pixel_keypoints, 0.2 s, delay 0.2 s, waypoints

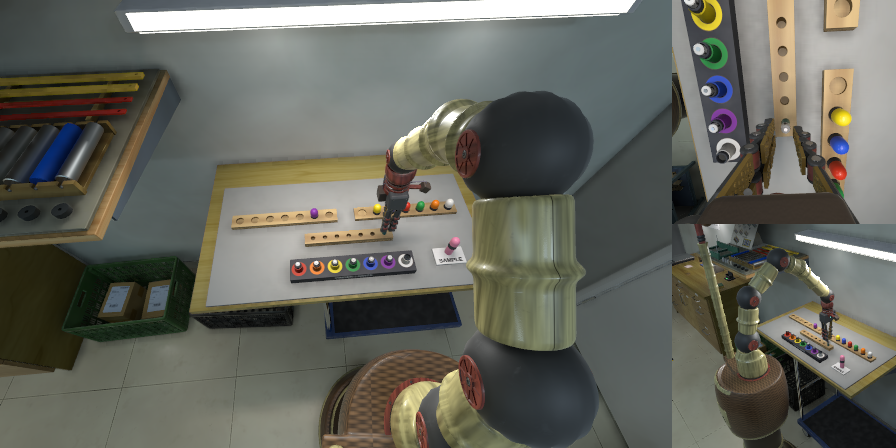R 162 -5 918, 0 56 83, -9 -83 56, 26. Camera 861, 0 -55 -83

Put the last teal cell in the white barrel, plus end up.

R556460500551505502548487501
